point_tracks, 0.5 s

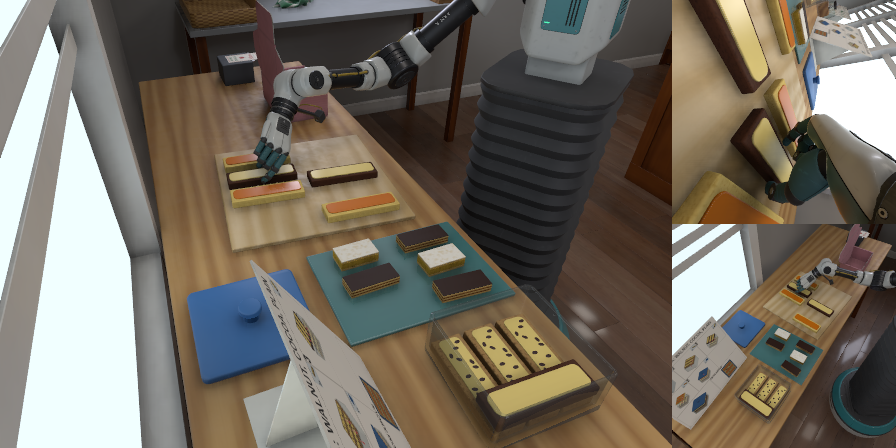R -180 -132 1188, -57 74 35, 28 58 -77, 38, tips 15 10 124, 15 83 126, 7 43 74, -10 40 66, -22 39 60. Base. Camera 647, -1 -80 -60
0: (288.1, 130.2, 1.145)
1: (260.2, 164.0, 1.210)
2: (264.0, 175.5, 1.165)
3: (0.015, 0.010, 0.124)
4: (0.015, 0.083, 0.126)
5: (0.007, 0.043, 0.074)
6: (-0.010, 0.040, 0.066)
7: (-0.022, 0.039, 0.060)
base: (0.000, 0.000, 0.000)

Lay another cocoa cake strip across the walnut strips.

0: (288.2, 132.0, 1.148)
1: (260.9, 167.5, 1.205)
2: (263.4, 175.1, 1.176)
3: (0.016, 0.017, 0.124)
4: (0.016, 0.073, 0.125)
5: (0.007, 0.043, 0.071)
6: (-0.010, 0.040, 0.063)
7: (-0.021, 0.039, 0.057)
